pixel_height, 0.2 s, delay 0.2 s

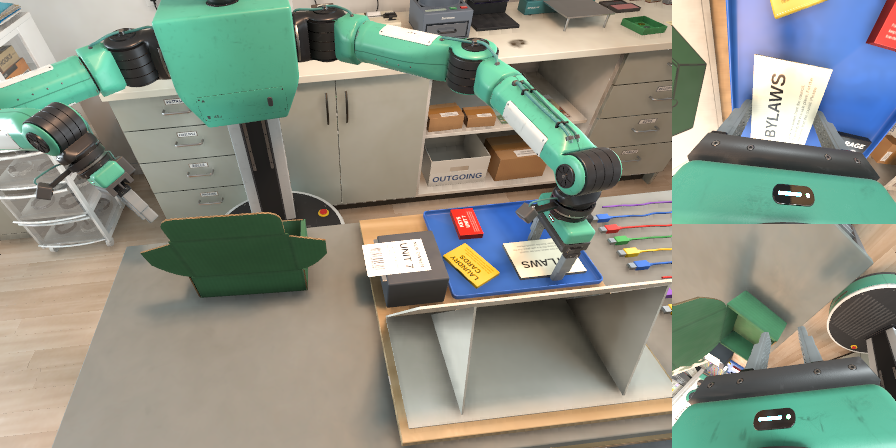R -409 530 574, 44 89 -11, -67 41 62, 41. L 387 627 513, 0 100 -1, -9 1 100, 89. Base. Camera 659, -4 71 70, 100 5 0

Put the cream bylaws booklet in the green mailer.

R145213129500500500500 L553235090500500500495 B500500500
